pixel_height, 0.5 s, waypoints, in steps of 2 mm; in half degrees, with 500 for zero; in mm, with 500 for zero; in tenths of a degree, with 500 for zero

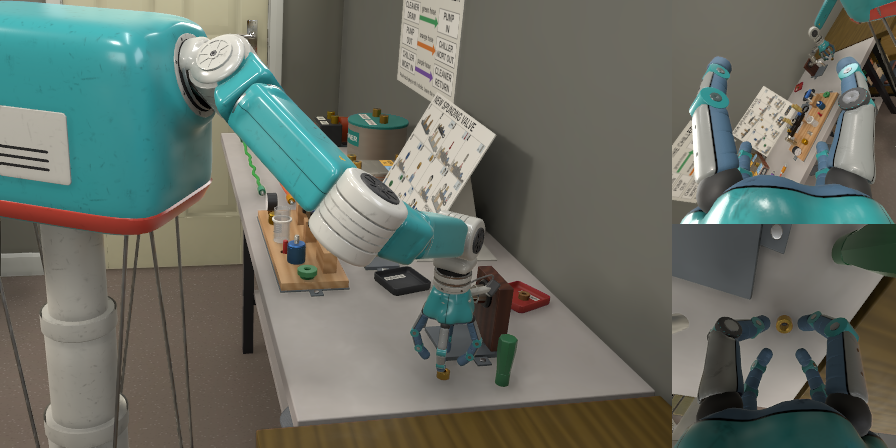R 209 633 1077, 1 100 1, -27 1 -96, 45, tips 0 -29 123, 29 0 123, 0 29 123, -29 0 123. L -472 260 1626, 90 7 -44, -44 4 -90, 126, tips 0 73 123, 73 0 123, 0 -73 123, -73 0 123. Base. Camera 1561, 2 36 93, 100 -5 0

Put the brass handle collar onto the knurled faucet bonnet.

R442366453500500500491t500505500i495500500m500495500r506500500 L108054650 B500500500
